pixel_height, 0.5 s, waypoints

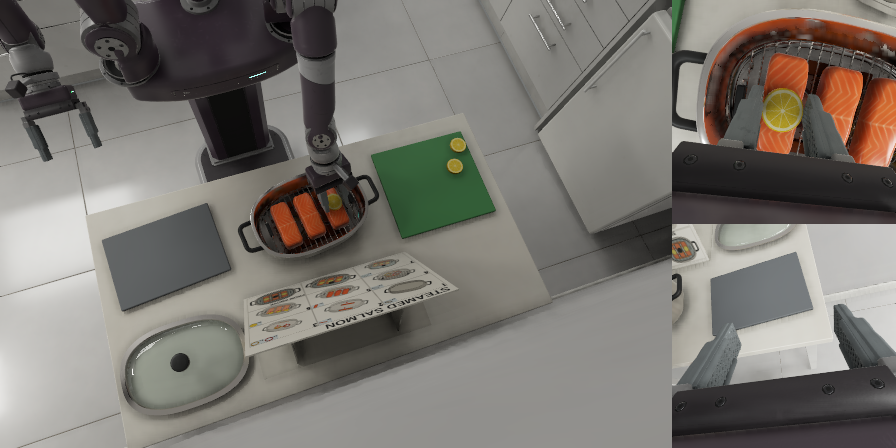R -507 907 460, 27 60 -75, -95 5 -31, 94. L 61 1044 407, 19 92 -34, -89 1 -45, 41. Base. Camera 1128, 6 95 32, 100 -6 0

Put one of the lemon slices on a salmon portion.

R070147221 L333202074500500500511 B500500500
